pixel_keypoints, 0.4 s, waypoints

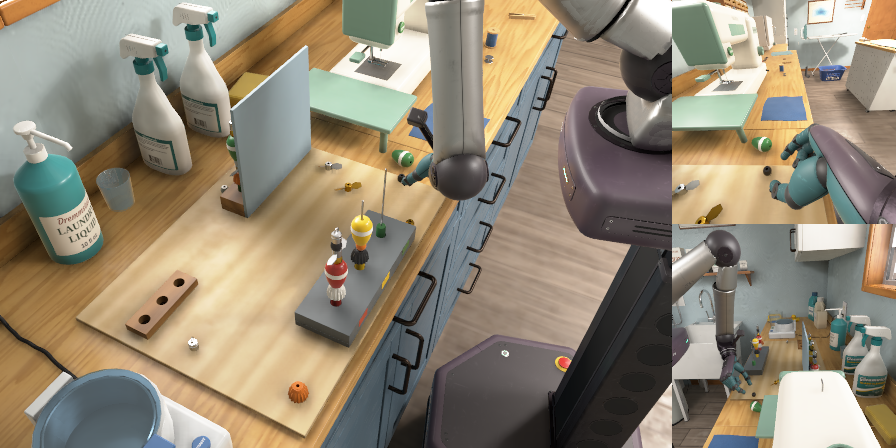R 146 -92 1072, -48 24 84, 67 -51 53, 19, tips 15 23 124, 15 71 126, 7 44 74, -10 40 66, -21 39 60. Base. Camera 1608, 0 -72 -70

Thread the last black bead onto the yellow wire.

R607395529562433529572421524t501505499i501493500m499500500r500501500l500500500 B500500500
